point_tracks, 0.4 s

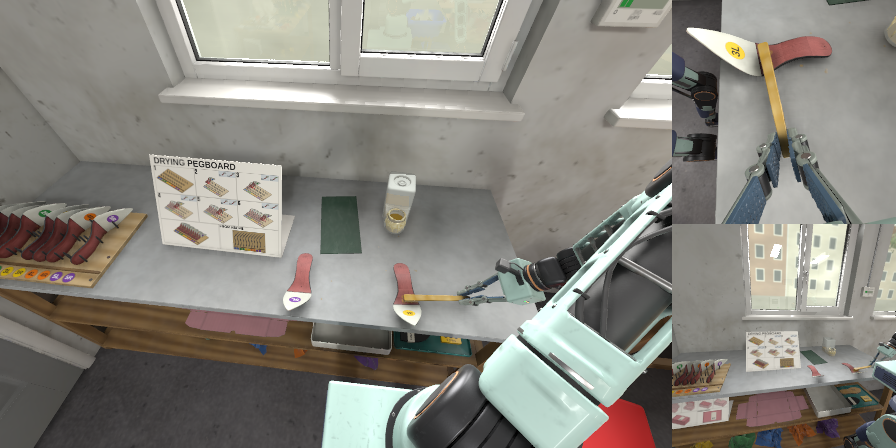R 370 207 779, -49 44 75, 1 -86 51, 13. Base. Head 6 49. Camera 761, 0 -66 -75
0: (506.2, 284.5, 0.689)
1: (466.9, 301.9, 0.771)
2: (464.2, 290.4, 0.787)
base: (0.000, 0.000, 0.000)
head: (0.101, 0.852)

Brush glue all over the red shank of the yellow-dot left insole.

0: (491.5, 284.2, 0.689)
1: (453.9, 301.0, 0.772)
2: (451.8, 290.8, 0.787)
head: (0.098, 0.850)
